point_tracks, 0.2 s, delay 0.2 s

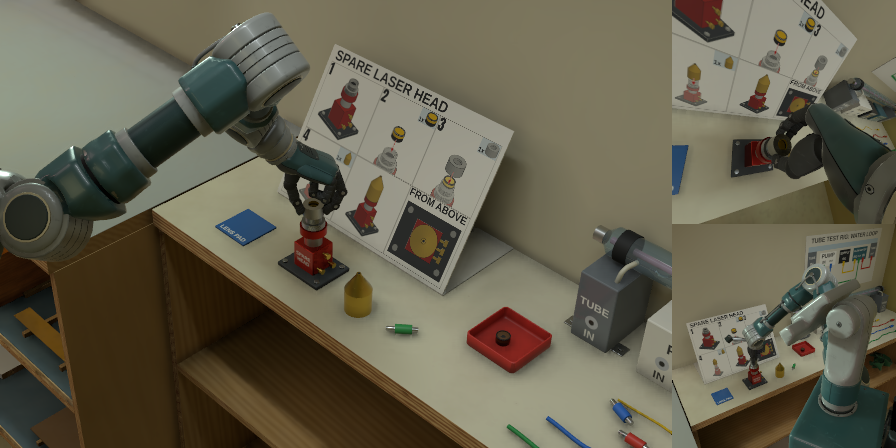R -38 -31 1875, -1 80 60, 97 -14 20, 27, tips 15 25 124, 25 68 126, 6 67 125, -10 43 56, -22 42 51. Base. Camera 1222, 1 -80 -59
0: (312.2, 144.1, 1.803)
1: (298.6, 206.5, 1.870)
2: (326.2, 202.7, 1.880)
3: (0.015, 0.025, 0.124)
4: (0.025, 0.068, 0.126)
5: (0.006, 0.067, 0.125)
6: (-0.010, 0.043, 0.056)
7: (-0.022, 0.042, 0.051)
base: (0.000, 0.000, 0.000)

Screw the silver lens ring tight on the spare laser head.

0: (312.0, 144.1, 1.803)
1: (302.0, 206.0, 1.871)
2: (322.4, 203.4, 1.878)
3: (0.015, 0.024, 0.124)
4: (0.024, 0.069, 0.126)
5: (0.006, 0.068, 0.126)
7: (-0.021, 0.042, 0.051)
